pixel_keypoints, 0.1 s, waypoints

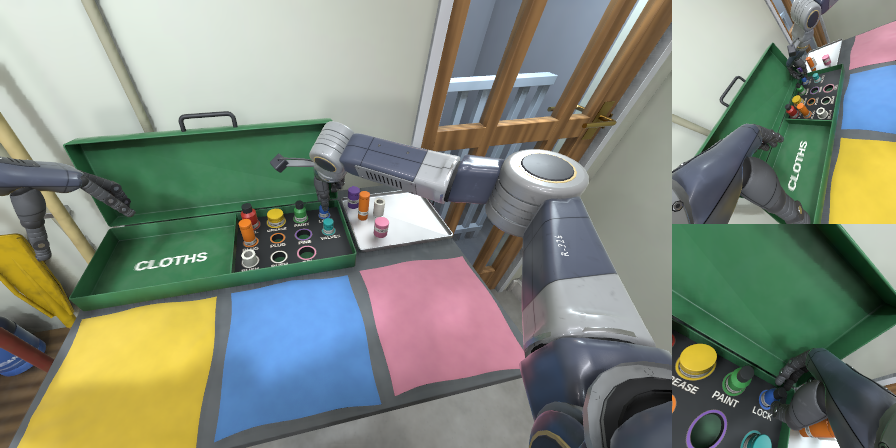R -30 -58 704, 1 72 69, -12 -68 72, 22, tips 15 28 125, 24 65 125, 7 65 125, -10 40 66, -21 39 60. L -386 8 431, 0 74 67, -55 56 -62, 96, tips 15 12 123, 21 -106 124, 4 -106 125, -13 -107 122, -28 -104 102. Base. Head -12 42. Camera 499, 0 -74 -67

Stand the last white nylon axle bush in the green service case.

R486384468489462460487440482t500490500i500511500m500511500r500500500l500500500 L196404498208541500290477500 B500499500 E500501
